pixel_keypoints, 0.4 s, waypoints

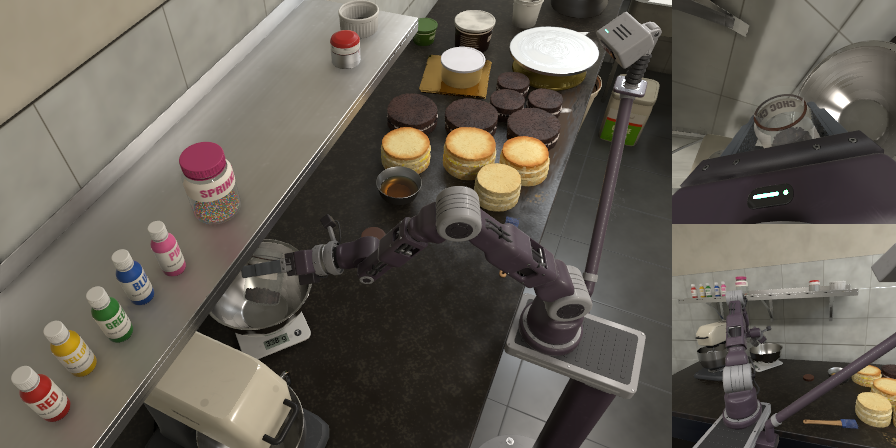R -168 101 1226, -92 17 36, 37 3 93, 79. Camera 2071, -6 -66 -75

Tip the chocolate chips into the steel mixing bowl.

R452560514392565518415576508
